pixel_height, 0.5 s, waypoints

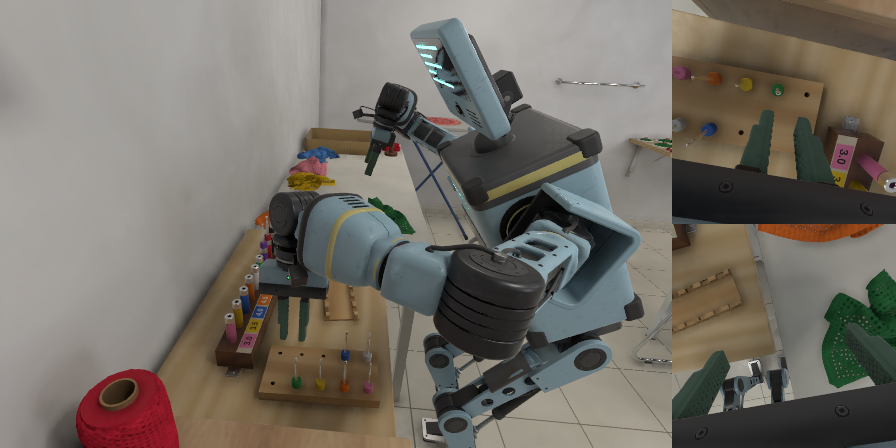R 115 340 1085, -26 97 2, 7 0 100, 110. L -55 450 474, -2 96 -26, -100 1 10, 21. Base. Camera 567, 2 45 89, 100 -4 0

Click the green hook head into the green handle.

R368164227 L295347113500495500500 B500500500
